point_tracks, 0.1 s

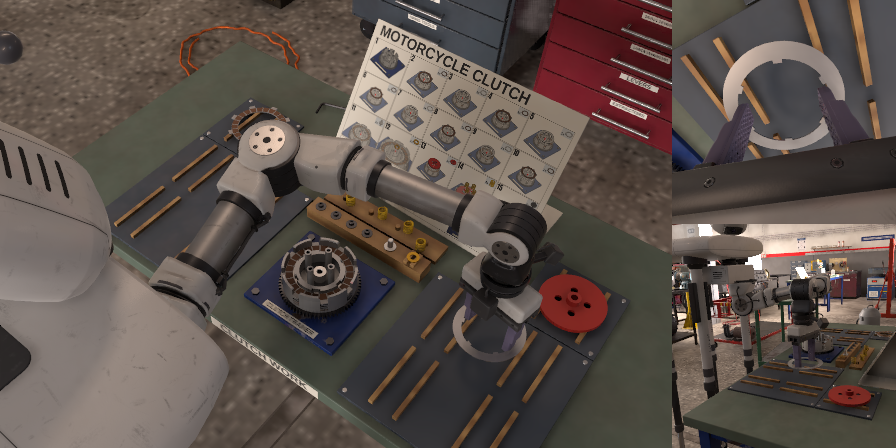R 237 158 1130, 1 65 76, 66 57 -49, 65. Base. Camera 1026, 0 -65 -76
0: (501.7, 279.9, 1.038)
1: (468.3, 308.5, 1.151)
2: (510.5, 343.8, 1.109)
base: (0.000, 0.000, 0.000)

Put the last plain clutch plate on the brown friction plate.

0: (468.4, 260.8, 1.043)
1: (437.6, 290.1, 1.156)
2: (478.3, 327.4, 1.112)
